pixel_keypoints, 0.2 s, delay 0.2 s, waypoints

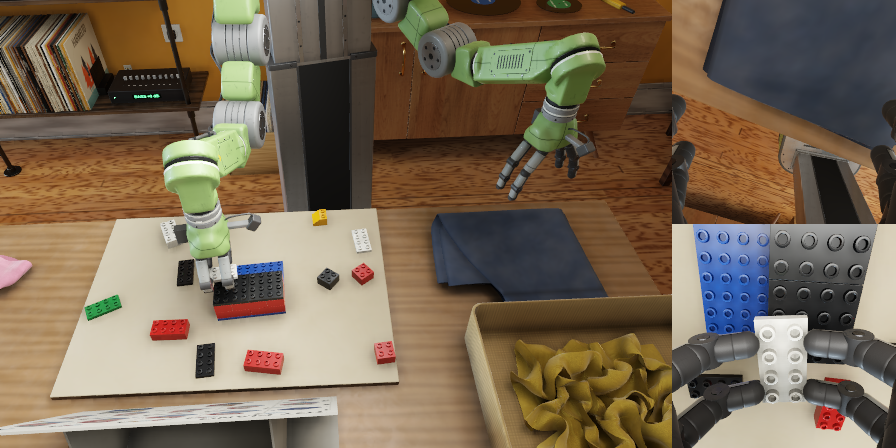R -215 95 963, 1 71 70, 20 68 -70, 26, tips 18 -22 130, 18 20 130, -18 20 130, -18 -21 130. L 403 -92 1044, 2 71 71, -90 31 -29, 126, tips 18 74 147, 18 -74 147, -18 -74 147, -18 74 147. Base. Camera 824, -2 -71 -71

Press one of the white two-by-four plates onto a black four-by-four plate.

R384510504395568499395587509t500505498i500491496m500491496r500511495 L714355500668446501727415499 B500500500
